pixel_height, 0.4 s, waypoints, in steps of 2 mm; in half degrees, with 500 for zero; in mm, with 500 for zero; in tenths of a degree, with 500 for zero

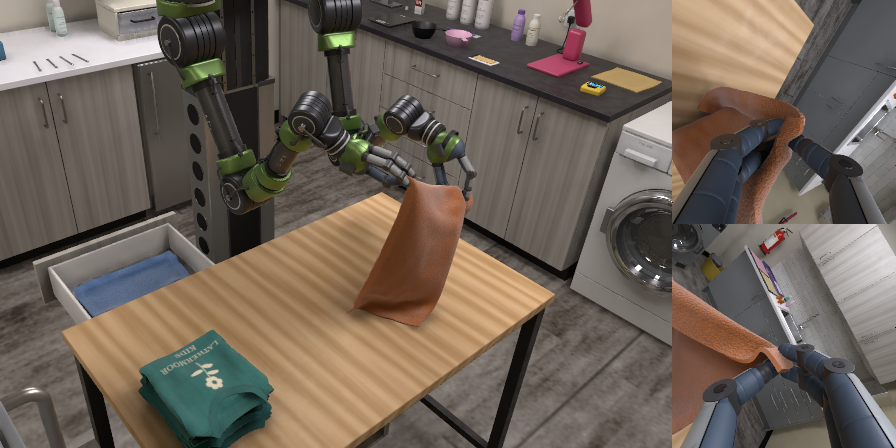R 174 631 1119, 88 17 -45, -6 -89 -46, 0, tips 0 -6 143, 12 3 146, -12 2 145. L 331 752 1266, 38 79 -48, 78 -55 -29, 0, tips 0 8 146, 12 -7 148, -12 -7 147. Base. Camera 1851, 3 56 83, 100 -5 0

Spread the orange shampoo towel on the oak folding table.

R426176622480496508500t500527483i500478487m500480488 L486186571506507495500t500475486i500519491m500518491 B500500500
